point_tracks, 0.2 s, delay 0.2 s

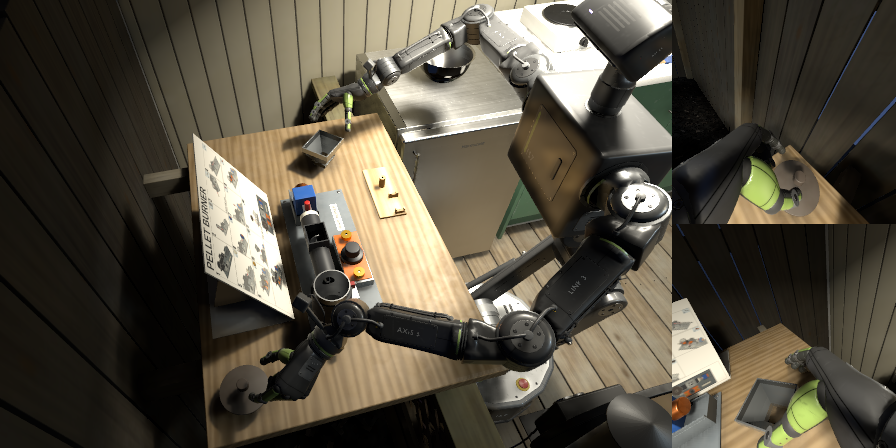R -18 -306 1351, -37 93 6, -87 -37 33, 96, tips 15 -15 122, 21 108 123, 4 109 124, -12 109 120, -28 106 101. L -147 299 870, -74 29 60, 20 -76 61, 35, tips 15 -12 124, 15 -81 125, 6 -44 74, -10 -40 66, -21 -39 60. Base. Camera 970, 0 -64 -77
0: (343.8, 83.5, 1.343)
1: (345.8, 127.0, 1.331)
2: (312.5, 115.7, 1.370)
3: (0.015, -0.015, 0.122)
4: (0.021, 0.108, 0.123)
5: (0.004, 0.109, 0.124)
6: (-0.012, 0.109, 0.120)
7: (-0.028, 0.106, 0.101)
10: (302.4, 371.7, 0.798)
11: (263.3, 363.7, 0.887)
12: (254.6, 391.4, 0.853)
13: (0.015, -0.012, 0.124)
14: (0.015, -0.081, 0.125)
15: (0.006, -0.044, 0.074)
16: (-0.010, -0.040, 0.066)
17: (-0.021, -0.039, 0.060)
base: (0.000, 0.000, 0.000)

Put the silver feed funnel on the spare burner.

0: (342.8, 87.7, 1.347)
1: (344.5, 131.2, 1.335)
2: (311.5, 119.6, 1.374)
4: (0.021, 0.107, 0.123)
5: (0.004, 0.108, 0.125)
7: (-0.029, 0.106, 0.101)
10: (302.4, 371.6, 0.798)
11: (263.3, 363.6, 0.887)
12: (254.7, 391.3, 0.853)
15: (0.007, -0.043, 0.073)
16: (-0.010, -0.041, 0.066)
